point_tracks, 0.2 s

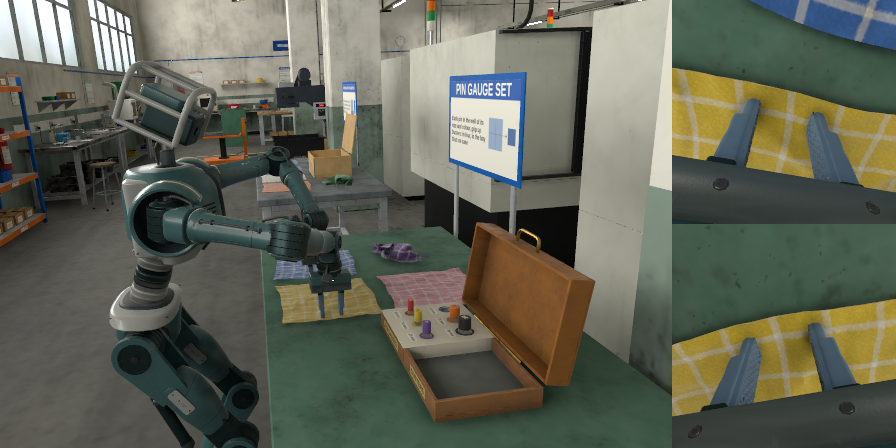R -12 249 1473, 5 96 26, -98 9 -15, 41. L -51 190 1701, 5 96 27, 99 -9 13, 41. Base. Camera 634, -5 -96 -26
0: (328.6, 271.8, 1.442)
1: (341.5, 310.8, 1.478)
2: (320.0, 313.3, 1.469)
10: (317.1, 246.6, 1.668)
11: (328.6, 280.9, 1.705)
12: (309.9, 282.8, 1.697)
base: (0.000, 0.000, 0.000)

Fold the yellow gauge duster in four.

0: (328.7, 272.9, 1.442)
1: (339.8, 312.0, 1.478)
2: (321.8, 314.1, 1.470)
10: (317.1, 247.5, 1.669)
11: (327.1, 281.9, 1.705)
12: (311.6, 283.5, 1.698)
